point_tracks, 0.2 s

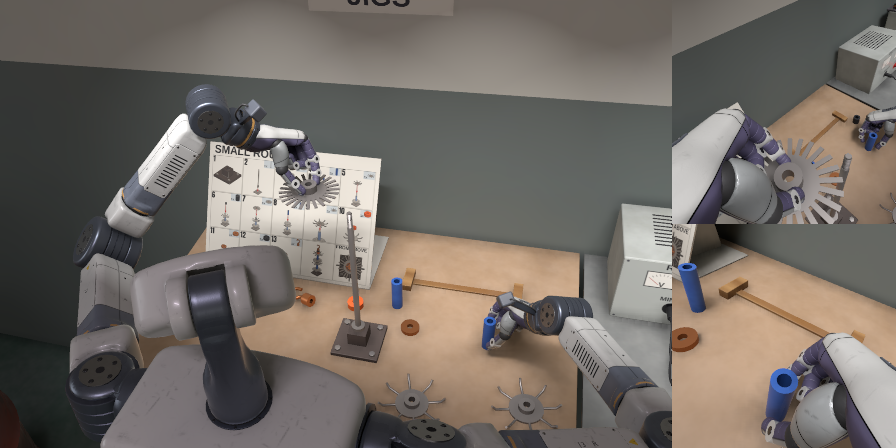R 314 226 1342, -40 70 60, 5 -63 77, 19, tips 15 23 125, 15 71 125, 6 43 74, -10 40 67, -22 39 60. L -52 -73 1194, 42 86 30, -66 51 -55, 12, tips 16 -29 124, 16 -67 126, 6 -45 63, -10 -43 56, -22 -42 51. Base. Camera 1075, -8 -78 -63
0: (522.1, 296.6, 1.270)
1: (490.0, 341.1, 1.327)
2: (487.5, 326.5, 1.357)
3: (0.015, 0.023, 0.125)
4: (0.015, 0.071, 0.125)
5: (0.006, 0.043, 0.074)
6: (-0.010, 0.040, 0.067)
7: (-0.022, 0.039, 0.060)
10: (276.7, 122.9, 1.158)
11: (300.1, 186.8, 1.185)
12: (312.1, 178.4, 1.202)
13: (0.016, -0.029, 0.124)
14: (0.016, -0.067, 0.126)
15: (0.006, -0.045, 0.063)
16: (-0.010, -0.043, 0.056)
17: (-0.022, -0.042, 0.051)
base: (0.000, 0.000, 0.000)

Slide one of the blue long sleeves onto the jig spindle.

0: (522.0, 296.5, 1.270)
1: (489.7, 339.5, 1.330)
2: (487.7, 327.8, 1.354)
3: (0.015, 0.029, 0.125)
4: (0.015, 0.067, 0.126)
6: (-0.010, 0.040, 0.066)
7: (-0.021, 0.039, 0.060)
10: (285.5, 125.7, 1.150)
11: (311.2, 188.4, 1.180)
12: (318.6, 183.0, 1.191)
13: (0.017, -0.044, 0.120)
14: (0.017, -0.053, 0.122)
15: (0.006, -0.044, 0.063)
16: (-0.010, -0.042, 0.056)
17: (-0.021, -0.041, 0.051)
